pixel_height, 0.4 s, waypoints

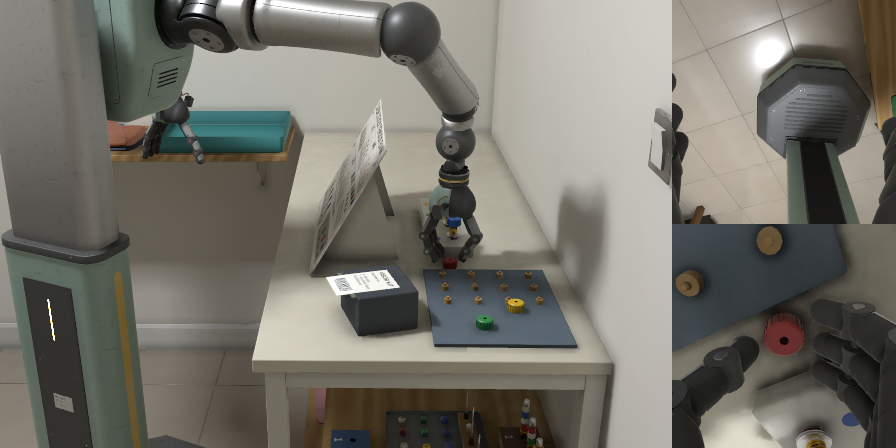R 226 686 1558, 0 100 0, -92 0 39, 34, tips 0 -26 144, 23 25 146, 0 26 146, -23 25 146. L -408 609 2006, 0 100 0, 90 0 -44, 126, tips 0 76 145, 23 -74 147, 0 -74 147, -23 -74 147. Base. Camera 721, 0 37 93, 100 1 0

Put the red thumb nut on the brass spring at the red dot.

R449258021500500500501t500498501i500501500m500499500r500500500 L174153112 B500500500
